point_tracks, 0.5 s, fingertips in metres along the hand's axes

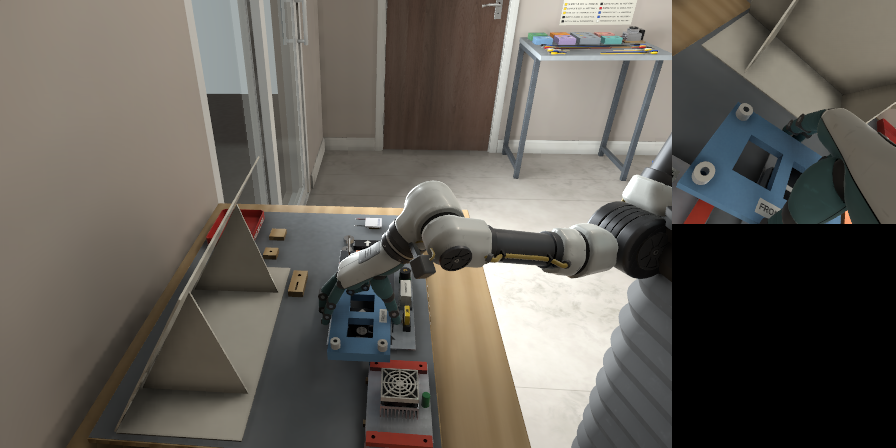R 41 153 807, 3 85 52, -100 -3 10, 96, tips 15 -12 123, 24 105 124, 7 104 126, -10 43 56, -22 42 51. Base. Camera 1466, -2 -85 -52
0: (359.9, 256.3, 0.744)
1: (395.2, 317.3, 0.801)
2: (325.0, 314.0, 0.812)
3 thumb: (0.015, -0.012, 0.123)
4 index: (0.024, 0.105, 0.124)
5 middle: (0.007, 0.104, 0.126)
6 ring: (-0.010, 0.043, 0.056)
7 little: (-0.022, 0.042, 0.051)
base: (0.000, 0.000, 0.000)

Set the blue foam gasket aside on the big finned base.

0: (360.0, 246.0, 0.735)
1: (395.6, 308.4, 0.793)
2: (324.6, 305.2, 0.804)
3 thumb: (0.015, -0.010, 0.123)
6 ring: (-0.011, 0.042, 0.056)
